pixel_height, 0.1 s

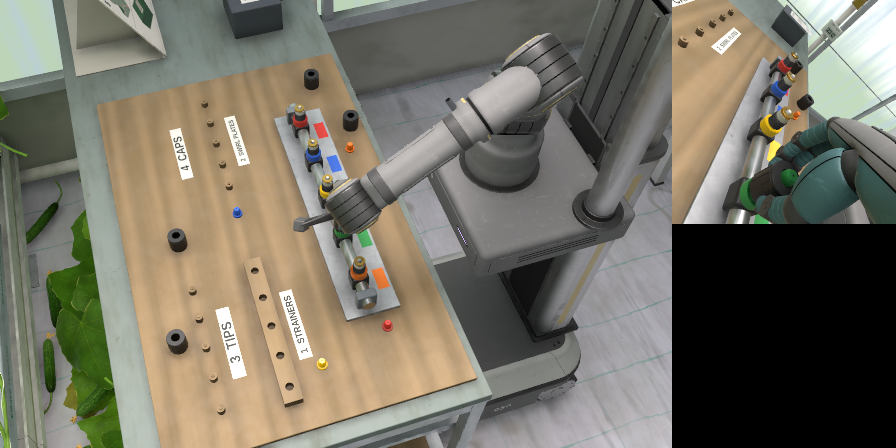R 12 1041 728, -1 100 1, 2 -1 100, 22, tips 13 21 104, 21 56 105, 5 55 106. Base. Camera 1135, 0 82 57, 100 0 0

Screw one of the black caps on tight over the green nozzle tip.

R343218094499562499485t502516496i498492498m500493497 B500500500
